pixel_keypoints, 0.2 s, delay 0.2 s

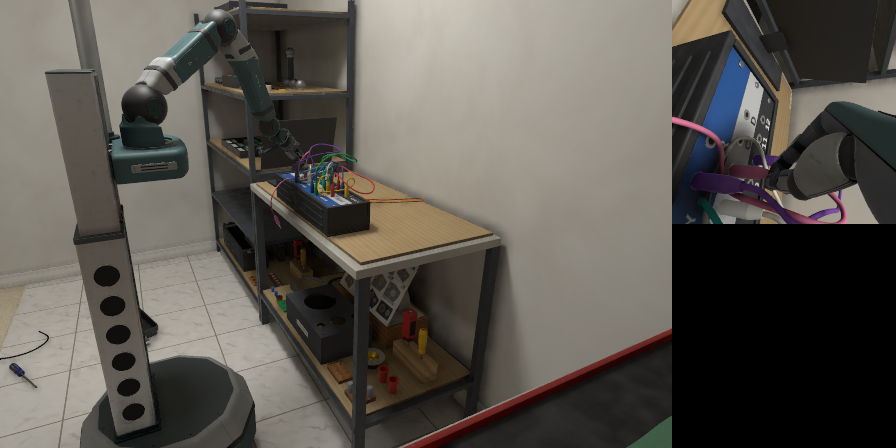R -122 -226 1727, 58 76 30, 6 -41 91, 0, tips 15 39 125, 16 54 126, 6 43 64. Base. Camera 1339, 0 -94 -35

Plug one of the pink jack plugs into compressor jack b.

R449382503468420499468417505t503527488i506471486m500501499
